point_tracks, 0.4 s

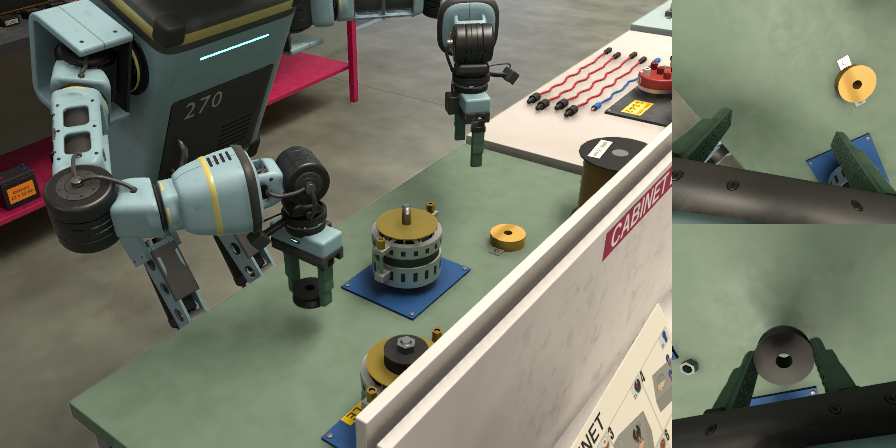R -42 107 1207, 4 86 51, -77 -30 57, 57. L 258 -151 1461, 5 85 52, 11 51 -85, 110. Base. Camera 784, -5 -86 -51
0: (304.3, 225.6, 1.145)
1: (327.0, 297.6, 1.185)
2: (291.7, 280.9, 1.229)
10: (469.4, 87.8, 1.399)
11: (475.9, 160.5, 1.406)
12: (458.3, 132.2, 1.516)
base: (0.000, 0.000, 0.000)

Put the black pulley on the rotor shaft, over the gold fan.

0: (332.3, 172.3, 1.137)
1: (351.7, 245.6, 1.179)
2: (319.9, 232.6, 1.217)
10: (469.4, 87.8, 1.399)
11: (475.9, 160.5, 1.406)
12: (458.3, 132.2, 1.517)
